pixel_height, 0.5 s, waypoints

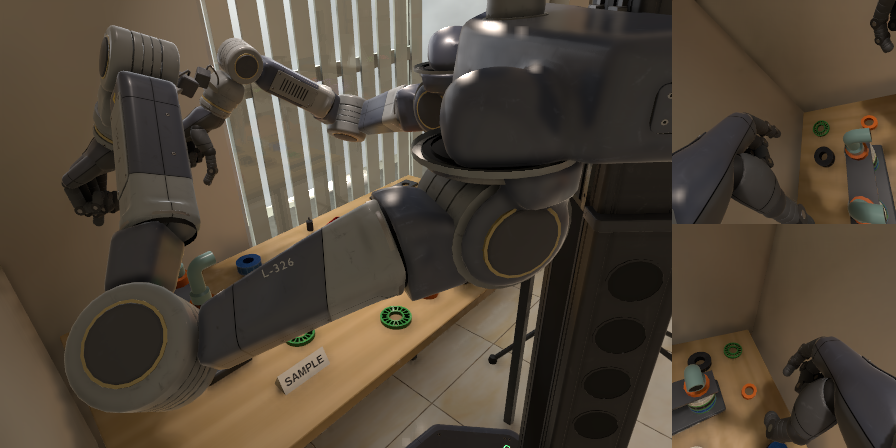R -301 278 760, -3 96 -28, -99 1 14, 30, tips 16 16 122, 16 78 121, 6 43 73, -10 40 65, -21 39 58. L -318 251 538, 0 100 0, 94 0 -33, 72, tips 15 12 123, 16 -105 124, 6 -44 74, -10 -40 66, -21 -39 60. Base. Camera 534, -4 46 89, 100 9 0

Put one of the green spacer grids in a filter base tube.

R118226216478513505513t497492497i499508499m500500502r500500502l500500501 L128221283500500500499t500500500i500500500m501500501r500500500l500500500 B500500500
